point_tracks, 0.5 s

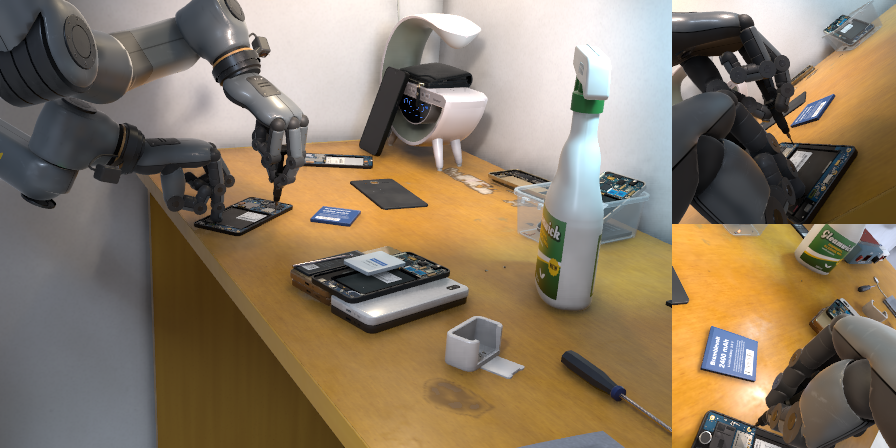R -77 -68 1160, -3 94 33, 78 23 -58, 0, tips 17 40 122, 24 51 123, 6 58 125, -14 43 56. L -156 -18 1146, 39 77 50, -79 56 -24, 0, tips 23 -44 81, 23 -39 120, 6 -44 75, -13 -40 67. Base. Camera 377, 4 -95 -32
0: (278.8, 84.0, 1.120)
1: (272.3, 171.3, 1.165)
2: (283.3, 174.3, 1.154)
3: (0.017, 0.040, 0.122)
4: (0.024, 0.051, 0.123)
5: (0.006, 0.058, 0.125)
6: (-0.014, 0.043, 0.056)
10: (173.8, 135.6, 1.086)
11: (211.5, 213.9, 1.144)
12: (223.9, 205.5, 1.149)
13: (0.023, -0.044, 0.081)
14: (0.023, -0.039, 0.120)
15: (0.006, -0.044, 0.075)
16: (-0.013, -0.040, 0.067)
base: (0.000, 0.000, 0.000)

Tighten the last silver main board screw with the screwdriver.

0: (279.5, 77.1, 1.118)
1: (272.0, 165.0, 1.162)
2: (284.1, 167.6, 1.153)
3: (0.024, 0.059, 0.114)
4: (0.024, 0.047, 0.121)
5: (0.006, 0.042, 0.117)
10: (174.7, 140.6, 1.090)
11: (211.5, 218.6, 1.147)
12: (223.9, 210.3, 1.152)
13: (0.023, -0.044, 0.080)
14: (0.023, -0.036, 0.118)
15: (0.006, -0.044, 0.076)
